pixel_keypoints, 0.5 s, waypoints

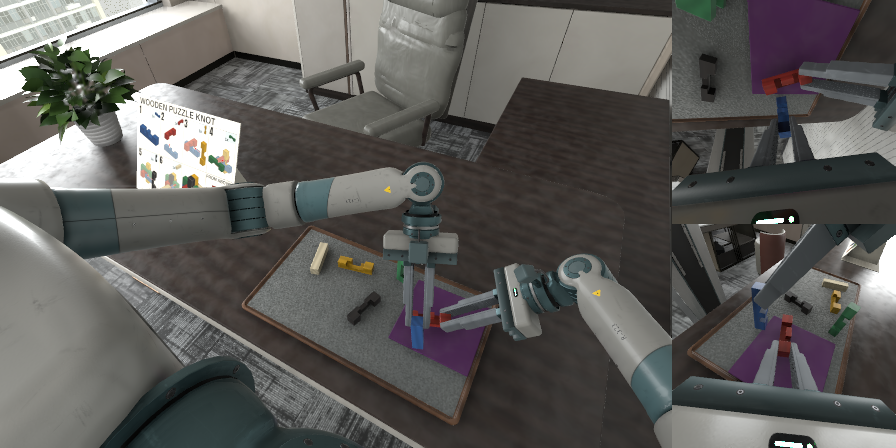R 230 196 755, -70 40 59, 16 -72 68, 21. L 155 180 696, 1 98 18, 95 5 -30, 21. Base. Camera 746, -8 -69 -72

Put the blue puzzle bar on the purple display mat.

R667617499611650504610631495 L597548538597636545587634532 B500501500
